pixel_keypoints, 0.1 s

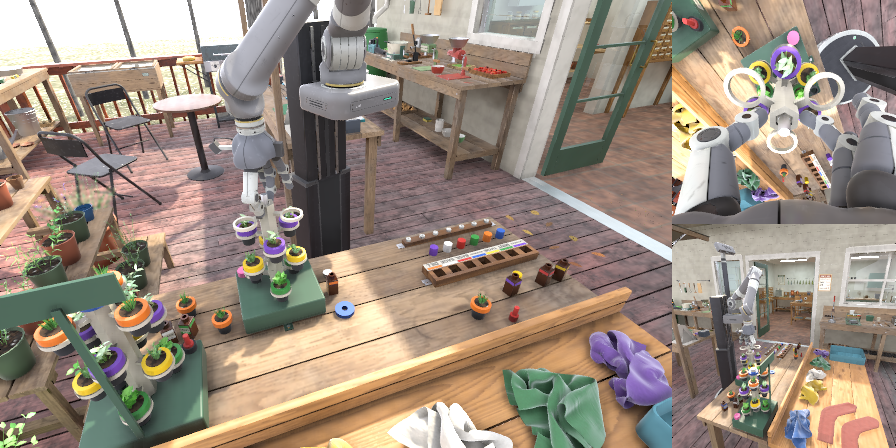R -172 -53 833, 4 83 56, 19 -56 81, 43, tips 0 -34 176, 30 97 175, 0 32 178, -30 101 174. Base. Camera 1520, -2 -83 -55

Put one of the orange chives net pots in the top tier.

R420396500422477496433455504t500497500i500517490m500504500r500518488 B500500500
